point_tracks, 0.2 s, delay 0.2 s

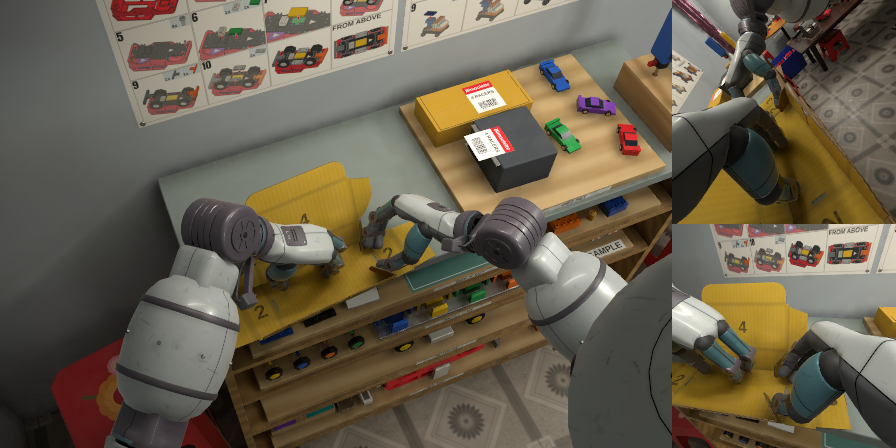R 73 48 1215, -56 58 59, -37 -81 45, 25, tips 22 35 152, 29 82 153, 6 80 152. L -53 85 1195, -5 43 90, -93 32 -20, 56, tips 22 -20 154, 29 -96 155, 6 -96 154. Base. Camera 1863, 0 -56 -83
0: (422.8, 209.1, 1.145)
1: (383.5, 262.2, 1.205)
2: (372.9, 240.1, 1.225)
3: (0.022, 0.035, 0.152)
4: (0.029, 0.082, 0.153)
5: (0.006, 0.080, 0.152)
10: (303.9, 244.9, 1.087)
11: (282.1, 281.5, 1.188)
12: (324.5, 266.6, 1.203)
13: (0.022, -0.020, 0.154)
14: (0.029, -0.096, 0.155)
15: (0.006, -0.096, 0.154)
base: (0.000, 0.000, 0.000)

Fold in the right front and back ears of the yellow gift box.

0: (414.0, 215.6, 1.150)
1: (370.9, 269.8, 1.199)
2: (358.7, 243.6, 1.223)
3: (0.021, 0.029, 0.153)
4: (0.030, 0.083, 0.154)
5: (0.006, 0.085, 0.154)
10: (304.7, 248.3, 1.095)
11: (282.9, 284.7, 1.195)
12: (325.0, 270.0, 1.210)
13: (0.023, -0.022, 0.154)
14: (0.031, -0.100, 0.156)
15: (0.006, -0.097, 0.154)
